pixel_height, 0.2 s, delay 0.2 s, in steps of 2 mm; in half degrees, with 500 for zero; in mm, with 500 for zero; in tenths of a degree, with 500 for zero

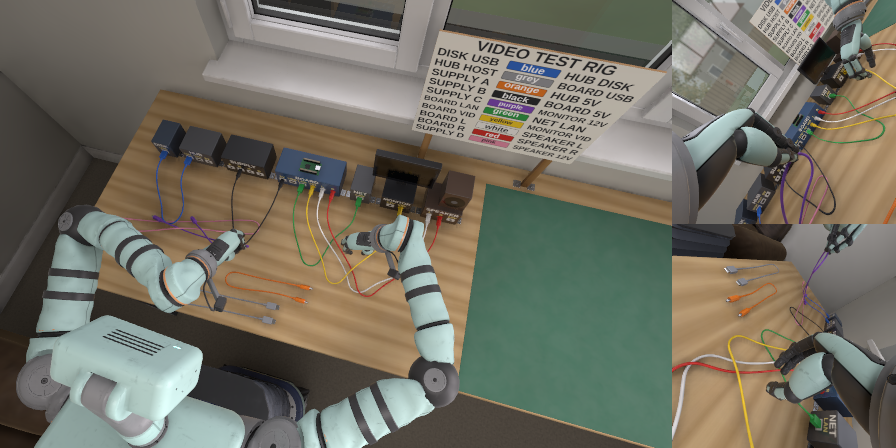R 45 942 309, 2 100 6, -97 0 26, 20, tips 13 23 104, 20 56 105, 6 56 106. L -226 821 285, 9 94 32, -51 32 -80, 0, tips 13 -34 105, 20 -38 104, 6 -40 106. Base. Camera 1792, -1 93 38, 100 1 0

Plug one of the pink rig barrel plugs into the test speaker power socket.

R356250424500500500501t500499500i500500500m500501500 L212229516515500496501t501487496i499502499m498506497 B500500500
